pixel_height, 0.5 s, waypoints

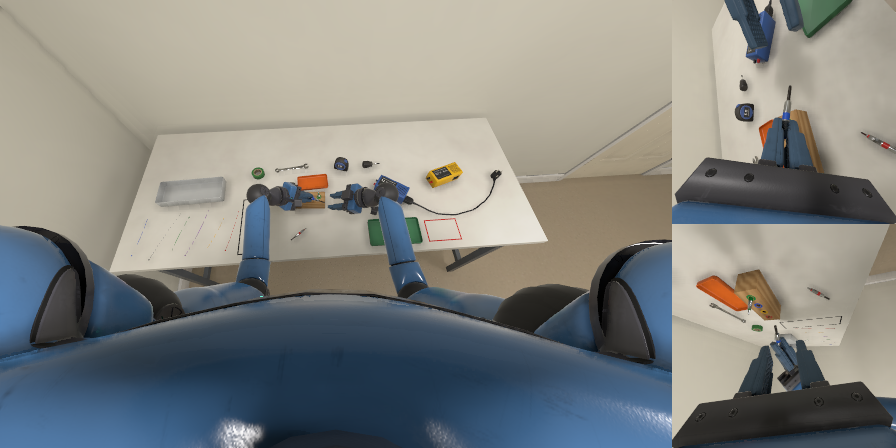R -10 730 433, -74 62 26, -17 19 -97, 34. L -111 768 477, 61 68 40, -34 69 -64, 9. Camera 934, 0 91 42, 100 0 0

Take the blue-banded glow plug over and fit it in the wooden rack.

R343202205500500500500 L302188167545526549497
